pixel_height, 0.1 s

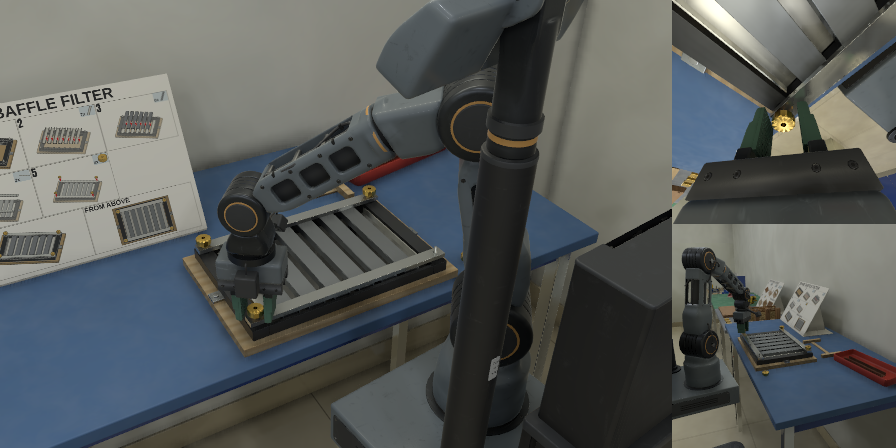R -116 716 836, 0 100 0, 99 0 -13, 33. Base. Camera 766, 1 56 83, 100 -1 0

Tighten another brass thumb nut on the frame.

R254307049500445500500 B500500500
